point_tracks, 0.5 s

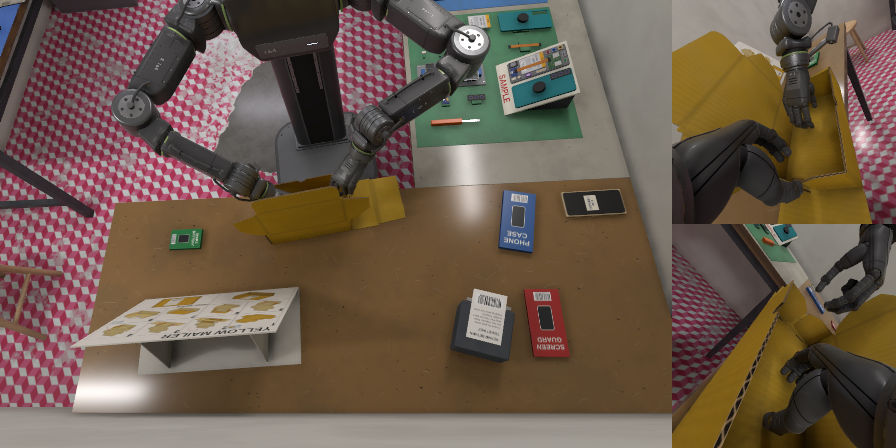R -117 -26 1189, 11 53 84, 99 1 -13, 49, tips 11 9 104, 17 73 105, 3 70 105, -11 74 102, -23 76 91. L 24 -99 1108, 8 40 91, 72 -66 22, 32, tips 13 -17 104, 20 -61 105, 5 -62 105, -8 -34 56, -18 -33 50. Base. Camera 1089, -11 -37 -92
0: (284.1, 187.9, 1.088)
1: (280.9, 213.6, 1.193)
2: (305.2, 213.8, 1.184)
3: (0.011, 0.009, 0.104)
4: (0.017, 0.073, 0.105)
5: (0.003, 0.070, 0.105)
6: (-0.011, 0.074, 0.102)
7: (-0.023, 0.076, 0.091)
10: (341.0, 160.5, 0.998)
11: (351.2, 178.7, 1.114)
12: (336.9, 191.4, 1.102)
13: (0.013, -0.017, 0.104)
14: (0.020, -0.061, 0.105)
15: (0.005, -0.062, 0.105)
16: (-0.008, -0.034, 0.056)
17: (-0.018, -0.033, 0.050)
base: (0.000, 0.000, 0.000)

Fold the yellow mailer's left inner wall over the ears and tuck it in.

0: (284.3, 189.4, 1.095)
1: (281.9, 214.8, 1.200)
2: (304.6, 214.9, 1.191)
3: (0.013, 0.013, 0.104)
4: (0.017, 0.070, 0.105)
5: (0.003, 0.071, 0.105)
7: (-0.023, 0.076, 0.092)
10: (341.2, 160.9, 0.998)
11: (355.5, 175.2, 1.117)
12: (332.8, 195.5, 1.099)
13: (0.013, 0.002, 0.105)
14: (0.019, -0.081, 0.106)
15: (0.004, -0.078, 0.106)
16: (-0.009, -0.040, 0.086)
17: (-0.017, -0.031, 0.066)
